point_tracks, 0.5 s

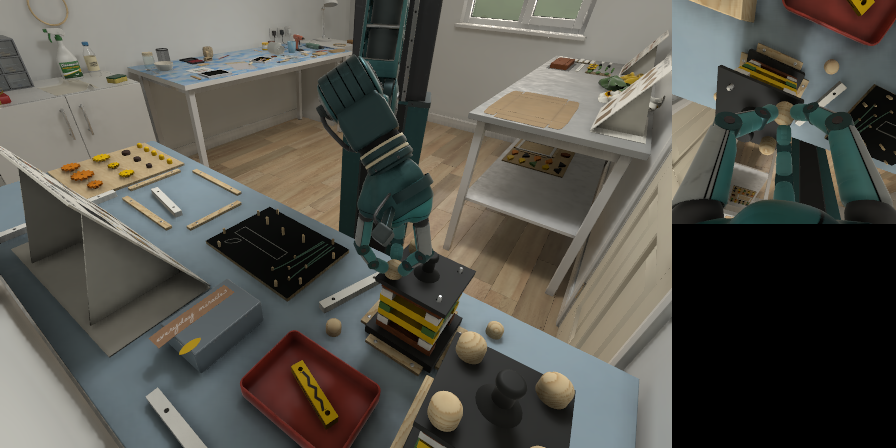R 86 54 511, 9 80 60, -69 -39 62, 18, tips 0 -17 153, 15 9 153, -15 9 153. Base. Camera 501, 3 -81 -58
0: (394.7, 189.8, 0.439)
1: (403.8, 265.5, 0.499)
2: (383.5, 253.9, 0.522)
3: (0.000, -0.017, 0.153)
4: (0.015, 0.009, 0.153)
5: (-0.015, 0.009, 0.153)
base: (0.000, 0.000, 0.000)

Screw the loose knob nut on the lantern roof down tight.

0: (394.7, 185.8, 0.436)
1: (399.6, 263.0, 0.496)
2: (387.7, 250.7, 0.519)
3: (0.000, -0.016, 0.152)
4: (0.014, 0.007, 0.153)
5: (-0.015, 0.008, 0.152)
